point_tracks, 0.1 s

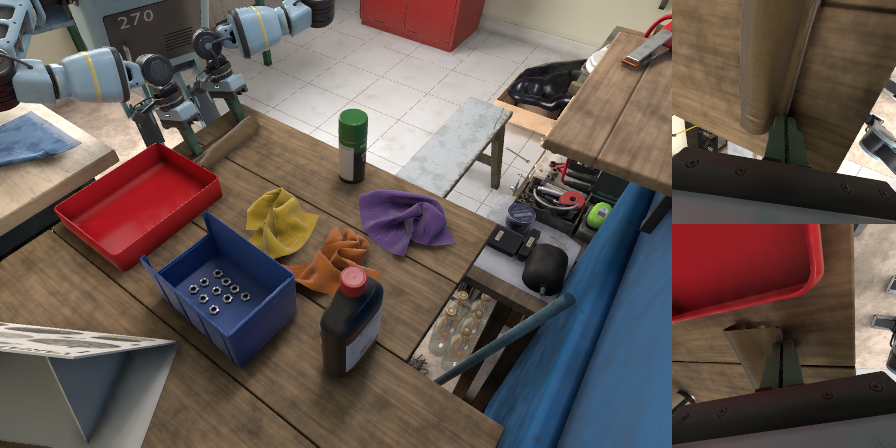R -358 -191 1146, 28 77 56, -74 -20 64, 2. L -260 -285 1228, 29 77 57, -74 -19 64, 2. Base. Camera 750, -1 -66 -75
0: (171.8, 104.6, 1.078)
1: (197.1, 148.5, 1.139)
2: (192.5, 147.7, 1.153)
10: (220.8, 76.7, 1.160)
11: (237.3, 118.5, 1.235)
12: (242.2, 118.9, 1.221)
base: (0.000, 0.000, 0.000)

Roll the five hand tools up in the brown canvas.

0: (172.8, 105.7, 1.077)
1: (197.9, 149.5, 1.138)
2: (193.7, 148.8, 1.151)
10: (222.3, 77.7, 1.159)
11: (238.4, 119.5, 1.235)
12: (243.9, 119.9, 1.219)
